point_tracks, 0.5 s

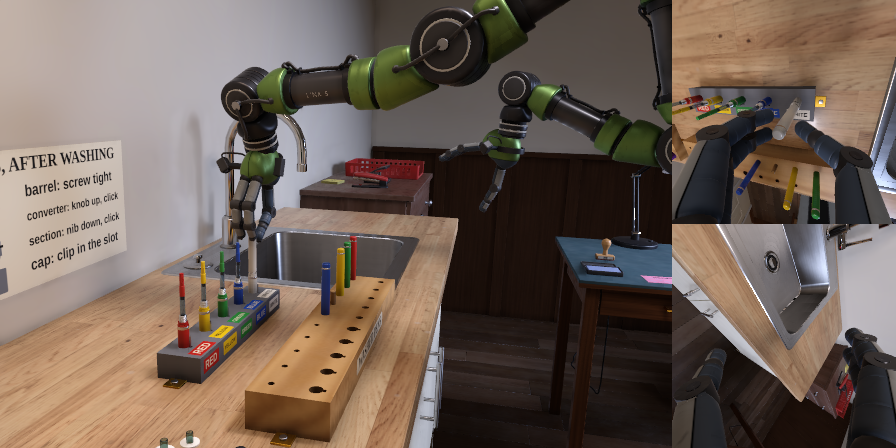R 300 -101 1349, -58 58 57, -53 -80 28, 126, tips 0 -75 146, 12 74 147, -12 74 147. L -145 14 1019, -12 99 -6, 35 10 93, 23, tips 0 21 145, 12 -19 146, -12 -19 146. Base. Camera 365, 2 -98 -20
0: (503.2, 145.3, 1.280)
1: (483.6, 204.4, 1.328)
2: (446.3, 155.2, 1.370)
3: (0.000, -0.075, 0.146)
4: (0.012, 0.074, 0.147)
5: (-0.012, 0.074, 0.147)
10: (260.9, 163.3, 1.027)
11: (258.0, 231.8, 1.039)
12: (246.1, 229.7, 1.000)
13: (0.000, 0.021, 0.145)
14: (0.012, -0.019, 0.146)
15: (-0.012, -0.019, 0.146)
base: (0.000, 0.000, 0.000)

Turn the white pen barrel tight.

0: (503.2, 145.3, 1.280)
1: (483.6, 204.4, 1.328)
2: (446.4, 155.1, 1.369)
10: (237.2, 163.3, 1.018)
11: (242.1, 232.2, 1.035)
12: (256.9, 229.5, 1.005)
13: (0.000, 0.021, 0.146)
14: (0.012, -0.020, 0.146)
